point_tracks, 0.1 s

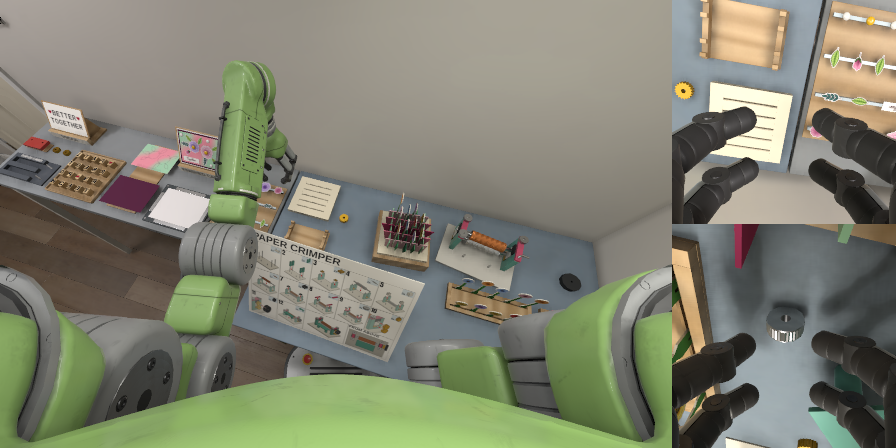R 484 337 732, -39 24 89, -11 95 -30, 34, tips 18 -25 147, 18 25 147, -18 25 146, -18 -25 146. L -159 -135 730, 0 47 88, -99 -14 7, 34, tips 19 25 147, 18 -25 147, -18 -24 146, -18 25 147. Base. Head 0 62. Camera 847, 0 -47 -88
0: (570.2, 359.8, 0.625)
1: (517.2, 339.6, 0.740)
2: (519.0, 361.7, 0.724)
3: (0.018, -0.025, 0.147)
4: (0.018, 0.025, 0.147)
5: (-0.018, 0.025, 0.146)
6: (-0.018, -0.025, 0.146)
10: (264.5, 138.2, 0.624)
11: (264.9, 170.6, 0.732)
12: (284.6, 173.1, 0.728)
13: (0.019, 0.025, 0.147)
14: (0.018, -0.025, 0.147)
15: (-0.018, -0.024, 0.146)
16: (-0.018, 0.025, 0.147)
base: (0.000, 0.000, 0.000)
head: (0.000, 1.081)

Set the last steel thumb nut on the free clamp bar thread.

0: (565.6, 360.0, 0.638)
1: (514.3, 339.7, 0.753)
2: (515.8, 361.4, 0.738)
10: (264.7, 138.2, 0.625)
11: (265.1, 170.6, 0.733)
12: (284.7, 173.1, 0.729)
13: (0.019, 0.025, 0.146)
16: (-0.018, 0.024, 0.147)
